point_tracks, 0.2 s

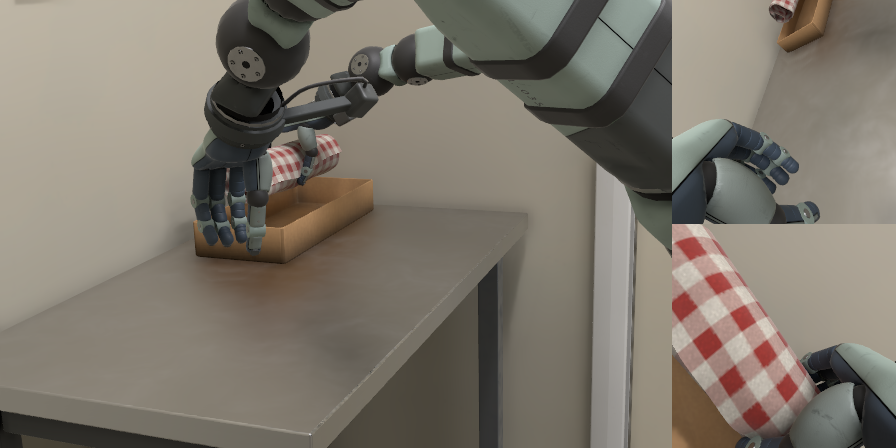R -79 -77 1467, -21 92 33, -92 -30 24, 50, tips 17 8 104, 16 71 105, 3 69 106, -11 69 102. L -81 11 880, 4 97 26, 47 21 -86, 26, tips 12 -19 104, 18 -58 105, 4 -58 105, -11 -59 102. Base. Camera 372, -4 -97 -24
0: (297.7, 91.9, 1.428)
1: (303.5, 177.2, 1.459)
2: (260.1, 163.8, 1.476)
3: (0.017, 0.008, 0.104)
4: (0.016, 0.071, 0.105)
5: (0.003, 0.069, 0.106)
6: (-0.011, 0.069, 0.102)
10: (233.8, 99.7, 0.850)
11: (253.8, 240.9, 0.860)
12: (233.4, 229.6, 0.900)
13: (0.012, -0.019, 0.104)
14: (0.018, -0.058, 0.105)
15: (0.004, -0.058, 0.105)
16: (-0.011, -0.059, 0.102)
base: (0.000, 0.000, 0.000)

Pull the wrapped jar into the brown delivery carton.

0: (298.5, 97.0, 1.429)
1: (299.7, 180.7, 1.462)
2: (265.3, 170.0, 1.475)
3: (0.018, 0.055, 0.087)
4: (0.017, 0.041, 0.099)
5: (0.004, 0.050, 0.101)
6: (-0.010, 0.062, 0.101)
10: (234.0, 99.6, 0.849)
11: (254.0, 241.0, 0.860)
12: (233.5, 229.6, 0.900)
13: (0.013, -0.019, 0.104)
14: (0.018, -0.059, 0.105)
16: (-0.011, -0.059, 0.103)
